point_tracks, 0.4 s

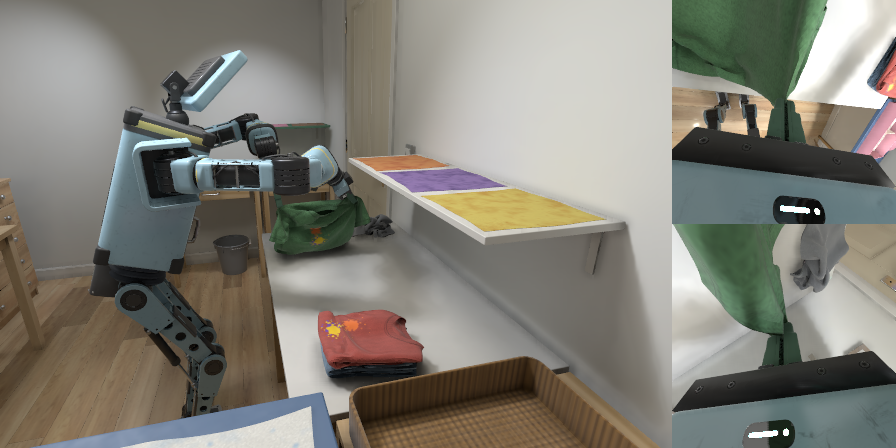R 64 -92 1407, 52 52 67, -23 -67 71, 2. L -202 -70 1357, 23 97 2, 23 -3 -97, 2. Base. Camera 598, -1 -95 -33
0: (335.2, 178.4, 1.327)
1: (353.0, 199.9, 1.399)
2: (351.4, 196.1, 1.415)
10: (270.4, 170.4, 1.354)
11: (278.6, 203.1, 1.346)
12: (278.1, 203.6, 1.368)
base: (0.000, 0.000, 0.000)

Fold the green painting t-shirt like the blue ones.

0: (332.1, 176.1, 1.357)
1: (349.5, 197.0, 1.431)
2: (348.0, 193.7, 1.445)
10: (268.0, 168.6, 1.381)
11: (276.2, 200.5, 1.373)
12: (275.7, 201.1, 1.396)
base: (-0.001, -0.024, -0.012)
